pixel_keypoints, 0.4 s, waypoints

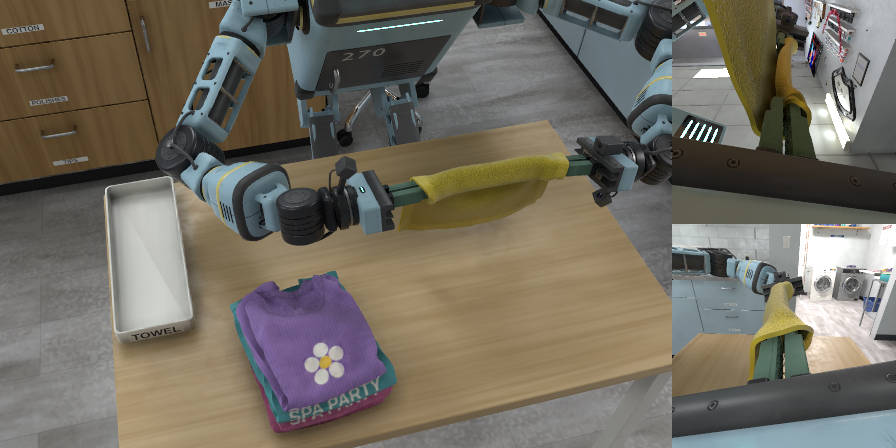R 147 -56 1159, 97 -21 13, 22 54 -81, 4. L 357 -94 1198, -96 8 -27, 27 53 -80, 5. Base. Camera 1828, 1 -66 -75

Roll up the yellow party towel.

R518470500589439495592454506 L776407500716422505713406495 B500500500
